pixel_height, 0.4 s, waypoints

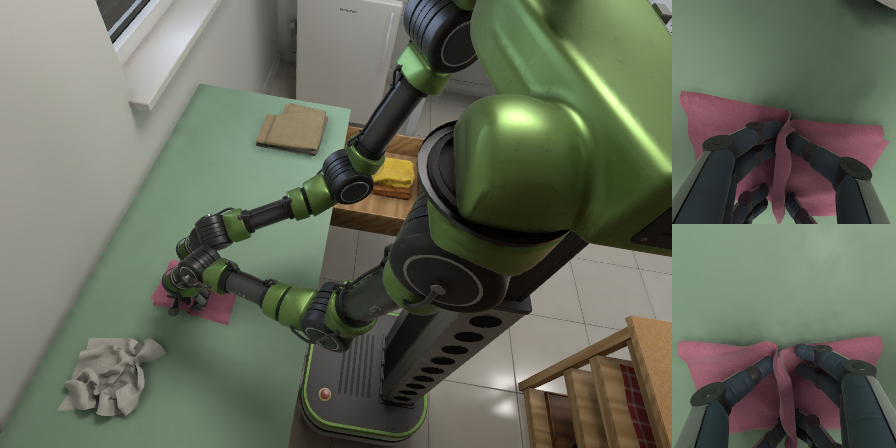R -280 1033 529, 2 100 0, 99 -2 -14, 20, tips 0 -17 143, 12 20 145, -12 20 145. L -293 1034 441, 2 100 0, -99 2 14, 2, tips 0 10 140, 12 -9 143, -12 -9 143. Base. Camera 1190, 8 82 57, 100 -9 0

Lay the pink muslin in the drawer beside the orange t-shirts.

R201272156500500500496t500505499i500494499m500494499 L190301156500500500503t500503503i500500502m500500502 B500500500
